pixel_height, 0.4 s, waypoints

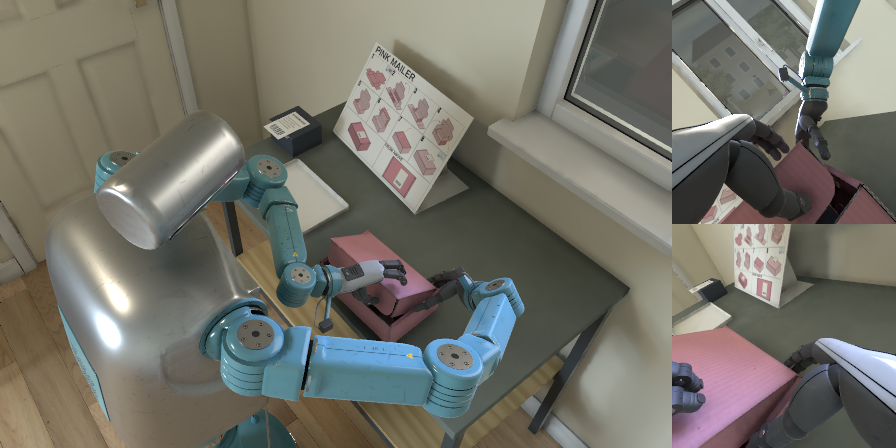R 197 1093 780, -78 62 10, 38 34 86, 92, tips 15 -5 124, 21 103 122, 4 101 125. L 108 1037 755, 54 81 22, -75 58 -31, 59, tips 16 -9 124, 22 -83 125, 4 -83 125. Base. Camera 1173, 0 74 67, 100 0 0

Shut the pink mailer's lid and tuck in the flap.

R425295079500499500497t500501501i500497502m500498500 L389288132501500501497t499496501i500499500m500501500 B500500500
